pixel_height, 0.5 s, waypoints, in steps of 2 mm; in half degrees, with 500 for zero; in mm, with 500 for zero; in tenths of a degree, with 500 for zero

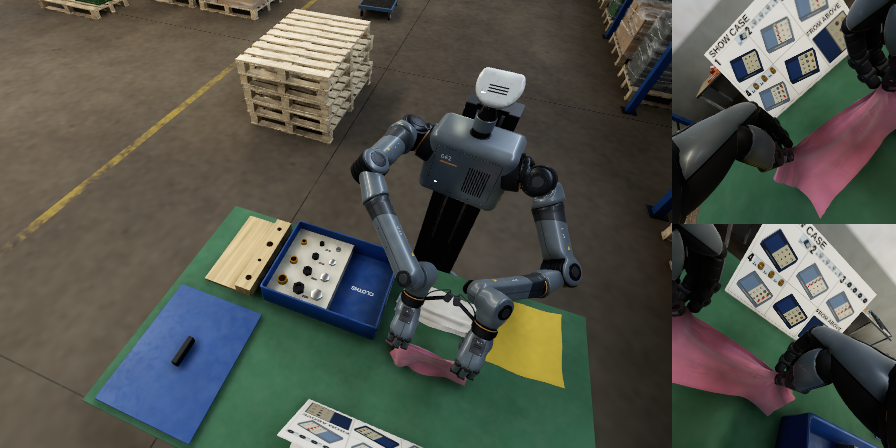R 227 1026 440, -1 100 0, -44 0 -90, 0, tips 17 43 124, 25 58 124, 6 53 126, -13 49 121. L 375 1026 367, 0 100 0, 44 0 90, 0, tips 17 -41 124, 25 -58 124, 6 -53 126, -13 -50 121. Base. Camera 1985, 2 76 65, 100 -3 0

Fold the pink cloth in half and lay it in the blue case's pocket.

R399346468501500500501t501512496i499496499m500494497r500500500 L454371468501500500500t501489496i499503499m500506497r500500500 B500500500
